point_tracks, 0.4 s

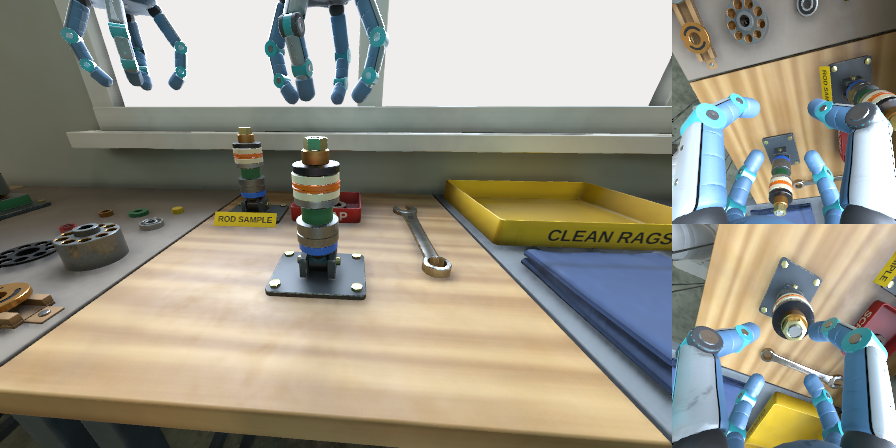R -12 -136 248, 0 91 41, 38 -38 84, 60, tips 0 -36 123, 37 0 123, 0 37 123, -36 0 123. L -260 -194 323, -1 92 40, -46 -36 81, 59, tips 0 36 123, 36 0 123, 0 -37 123, -37 0 123. Base. Camera 211, 0 -91 -41
0: (319.5, -79.0, 0.198)
1: (303.9, 85.2, 0.214)
2: (337.2, 91.7, 0.281)
3: (0.000, -0.036, 0.123)
4: (0.037, 0.000, 0.123)
5: (0.000, 0.037, 0.123)
6: (-0.036, 0.000, 0.123)
10: (105.5, -46.0, 0.274)
11: (144.1, 80.5, 0.355)
12: (132.8, 72.9, 0.290)
13: (0.000, 0.036, 0.123)
14: (0.036, 0.000, 0.123)
15: (0.000, -0.037, 0.123)
16: (-0.037, 0.000, 0.123)
base: (0.000, 0.000, 0.000)

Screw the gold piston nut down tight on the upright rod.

0: (443.1, -178.8, 0.143)
1: (409.8, 52.4, 0.158)
2: (419.7, 70.4, 0.226)
4: (0.036, 0.000, 0.123)
6: (-0.037, 0.000, 0.123)
10: (106.0, -45.8, 0.275)
11: (144.5, 80.5, 0.355)
12: (133.2, 73.0, 0.291)
14: (0.037, 0.000, 0.123)
